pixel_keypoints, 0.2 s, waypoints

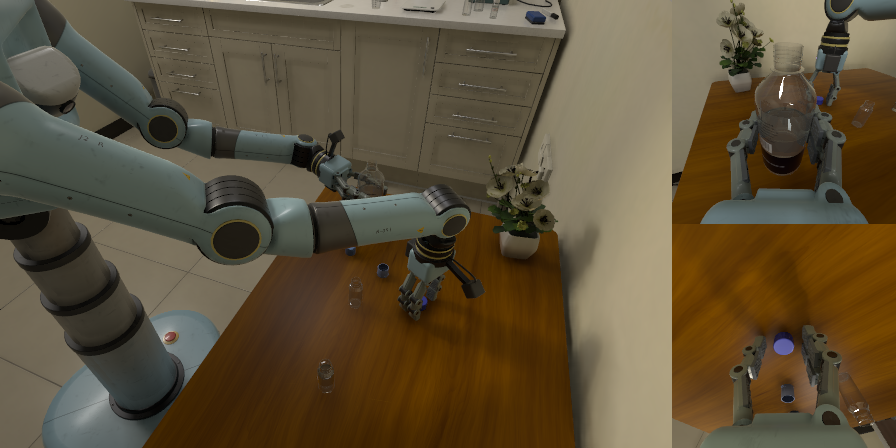R 167 154 746, 0 76 65, -80 39 -45, 48. L 88 -61 859, 74 53 -41, -66 49 -57, 55. Camera 617, -1 -76 -65

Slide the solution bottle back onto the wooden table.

R590499447595558454567579463 L498421499528468502546449496
